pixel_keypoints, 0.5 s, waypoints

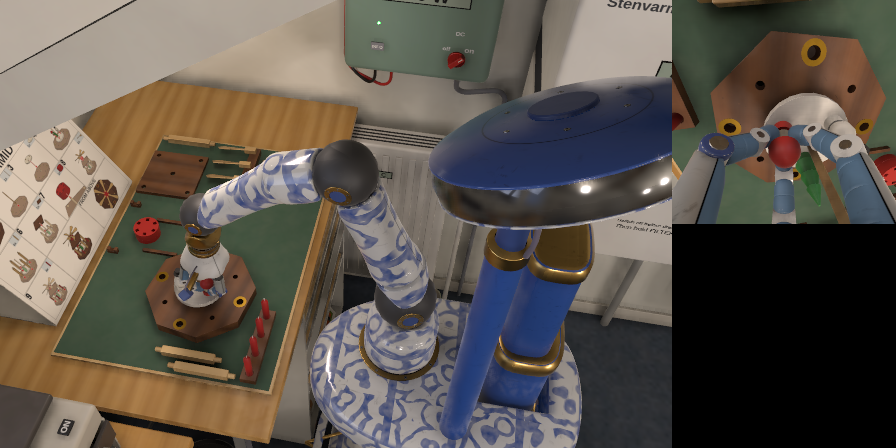R -262 125 1427, -11 56 82, -68 -64 35, 10, tips 0 -14 146, 11 7 146, -10 6 146. Base. Camera 2062, 0 -64 -77

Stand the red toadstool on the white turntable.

R369544501375596502369586500t500508496i490494494m510493494 B500500500
